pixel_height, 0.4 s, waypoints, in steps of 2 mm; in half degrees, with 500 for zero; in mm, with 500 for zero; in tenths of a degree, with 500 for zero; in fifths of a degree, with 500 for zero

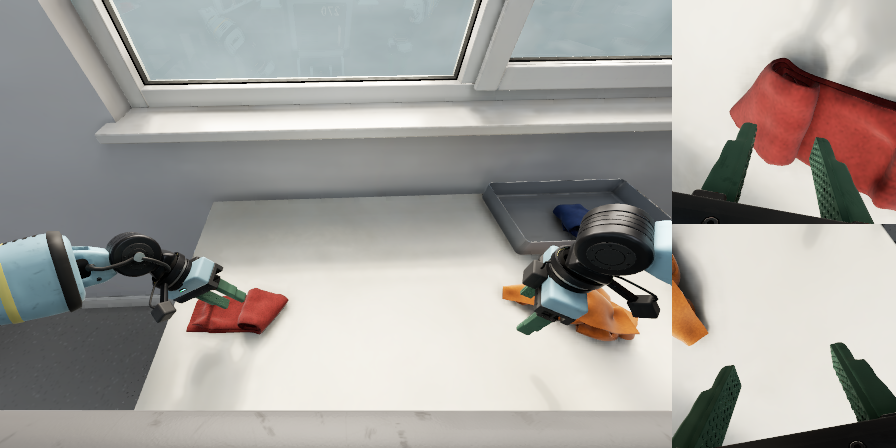R 357 476 216, 0 100 0, -49 0 -87, 70. L -228 544 269, 55 83 1, -83 55 -2, 43. Base. Head 0 48. Camera 1379, 0 74 67, 100 0 0

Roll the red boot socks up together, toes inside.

R526308451500500500500 L242296424502513533503 B500500500 E500500
